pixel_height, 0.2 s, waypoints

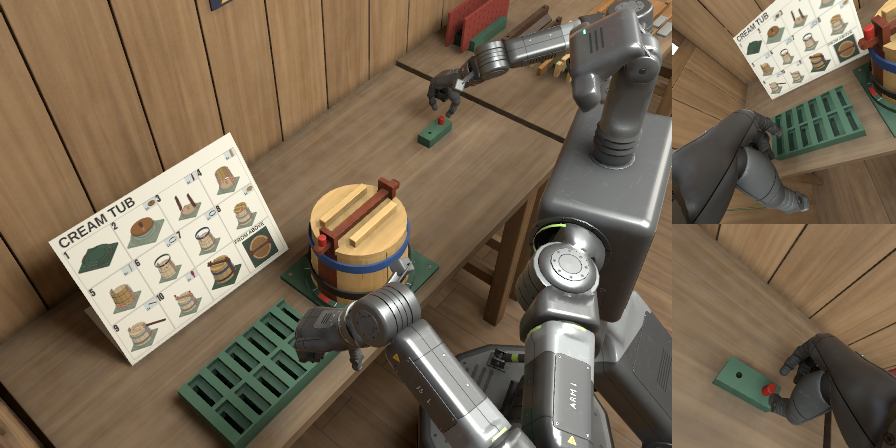R 235 1072 1352, -2 100 3, -74 -4 67, 15, tips 15 26 124, 15 69 125, 6 43 74, -10 40 66, -21 39 60. L -48 913 543, 0 100 0, 89 0 -46, 59, tips 15 4 124, 15 -97 126, 6 -44 74, -10 -40 66, -21 -39 60. Base. Camera 1146, -3 74 67, 100 4 0

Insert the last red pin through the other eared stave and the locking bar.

R440113059499500500499t500501500i500499500m500500500r500500500l500500500 L327351233500500500499t500500500i500501500m500500500r500500500l500500500 B500500500
